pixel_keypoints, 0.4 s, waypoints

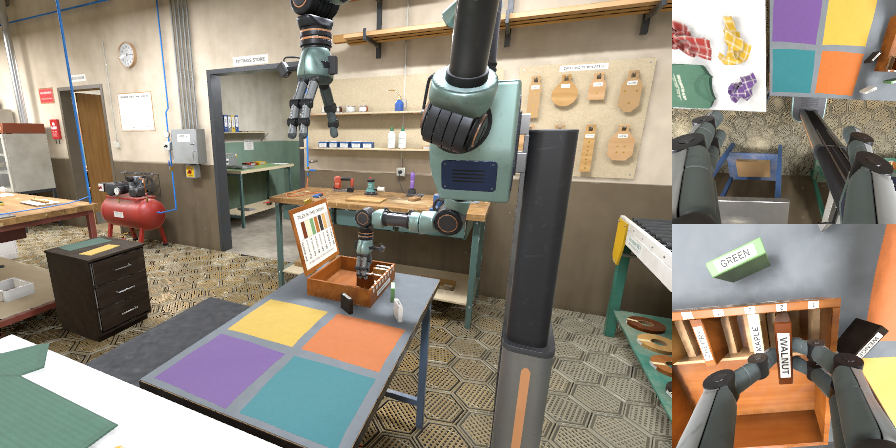R 114 200 1482, -1 97 23, -46 20 -87, 11, tips 0 -14 145, 12 14 146, -12 14 146. L -36 -184 727, 0 97 24, 44 -22 87, 126, tips 0 75 145, 12 -74 147, -12 -74 147. Base. Camera 1458, 0 -97 -24

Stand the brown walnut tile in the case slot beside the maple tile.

R529533499529575496528577502t500516492i500488495m500488495 L480262500497360500461359500 B500500500
